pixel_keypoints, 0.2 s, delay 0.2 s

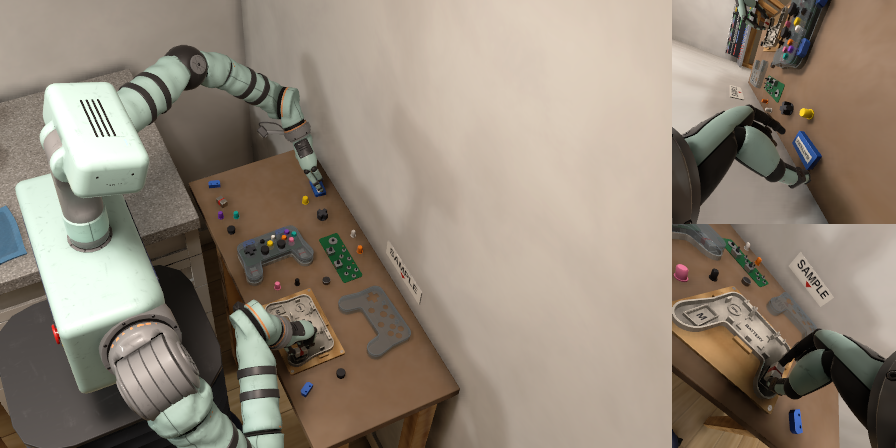R -74 254 1608, -2 63 78, 90 -33 29, 11, tips 13 24 104, 13 57 105, 5 38 53. L -49 -112 1900, 30 51 81, -33 -74 58, 41, tips 13 -3 105, 13 -76 105, 5 -37 62. Base. Camera 1452, 3 -63 -78

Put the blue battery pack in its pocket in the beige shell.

R462637500459687501468681499t501512496i502487496m500500499 L462387499t500500500i500500500m500500499 B500500500
